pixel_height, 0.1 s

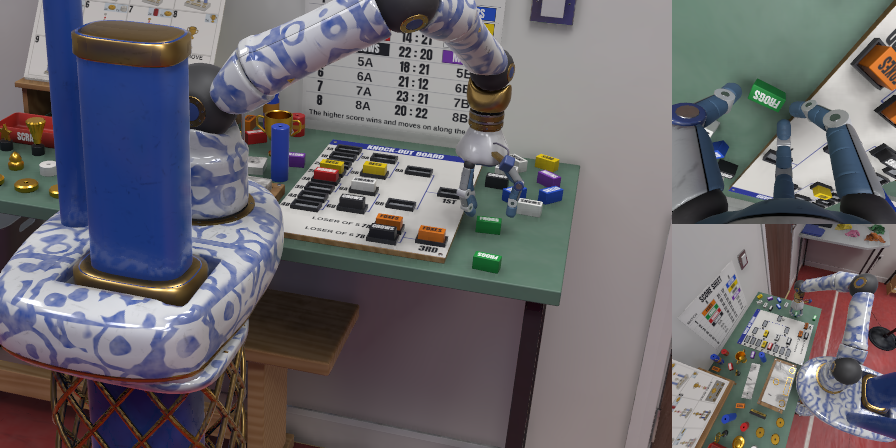R 280 717 1616, 0 100 0, -98 0 20, 45, tips 0 -60 147, 14 8 147, -13 7 147. Base. Camera 764, 2 43 90, 100 -4 0

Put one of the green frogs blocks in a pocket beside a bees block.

R475211034500498500501t500499500i500500500m500500500 B500500500
